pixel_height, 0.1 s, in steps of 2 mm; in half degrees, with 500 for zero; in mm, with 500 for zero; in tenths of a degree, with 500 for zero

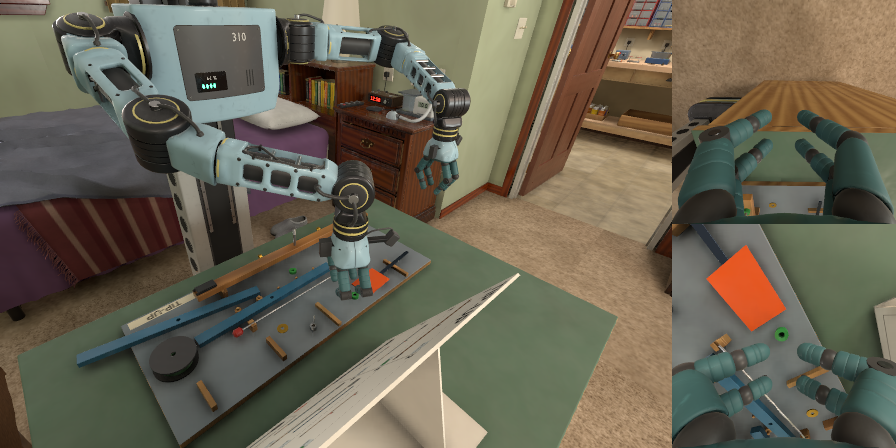R 33 456 476, 0 100 0, 23 0 -97, 23, tips 19 -20 109, 19 19 109, -19 20 109, -19 -19 109. L 284 405 840, 0 100 0, 69 0 -72, 26, tips 18 21 131, 19 -21 131, -19 -20 131, -19 21 131. Base. Camera 1274, 2 54 84, 100 -3 0

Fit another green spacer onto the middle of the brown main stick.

R345294400t500500500i500500500m500499500r500501500 L433184434500500500501t500500500i500500500m500500500r500500500 B500500500
